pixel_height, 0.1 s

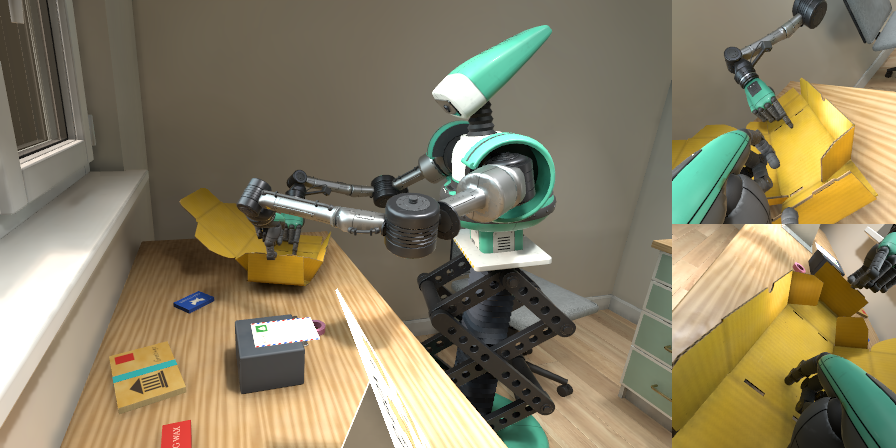R -106 479 1230, -1 100 0, -3 0 -100, 55, tips 9 0 124, 16 96 126, 6 44 74, -10 40 66, -22 39 59. L -131 391 960, 2 99 17, -8 17 -98, 29, tips 16 -17 107, 16 -77 107, 6 -44 74, -10 -41 66, -22 -39 60. Base. Camera 495, 1 31 95, 100 -5 0

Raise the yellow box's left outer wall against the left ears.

R295250000501500498485t505503502i501498500m500500499r499500500l500500500 L279239121486501501499t500500500i500500500m500500500r499500500l500500500 B500500500
